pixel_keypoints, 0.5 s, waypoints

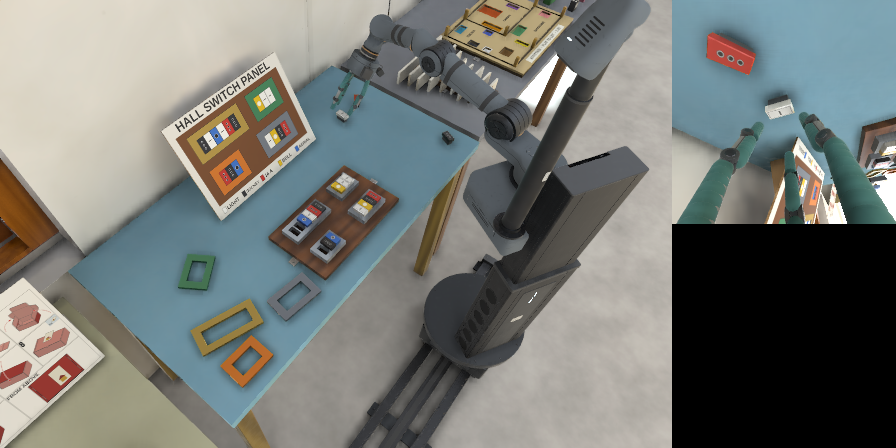R 18 -425 1759, -44 73 52, 86 51 2, 64. Base. Camera 2219, 1 -57 -82

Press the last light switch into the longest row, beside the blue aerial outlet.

R519281503494316503514334503 B500500500
